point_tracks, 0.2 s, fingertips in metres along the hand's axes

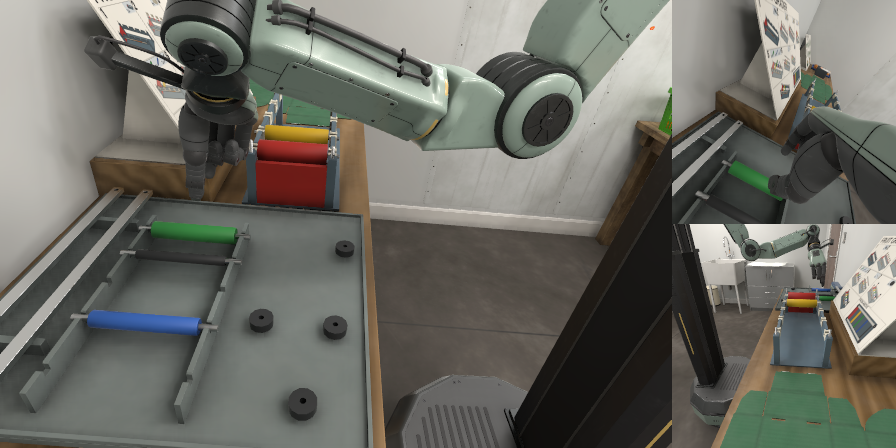R -185 -65 577, -27 79 55, 3 -56 83, 23, tips 20 27 149, 20 85 150, 8 52 90, -14 48 79. Base. Camera 1268, 8 -83 -55
0: (212.3, 93.6, 0.511)
1: (198.2, 183.7, 0.559)
2: (207.2, 169.3, 0.594)
3 thumb: (0.020, 0.027, 0.149)
4 index: (0.020, 0.085, 0.150)
5 middle: (0.008, 0.052, 0.090)
6 ring: (-0.014, 0.048, 0.079)
base: (0.000, 0.000, 0.000)

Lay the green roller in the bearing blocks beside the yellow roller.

0: (209.1, 122.8, 0.521)
1: (195.1, 209.1, 0.569)
2: (204.0, 193.7, 0.604)
3 thumb: (0.020, 0.028, 0.149)
5 middle: (0.008, 0.052, 0.089)
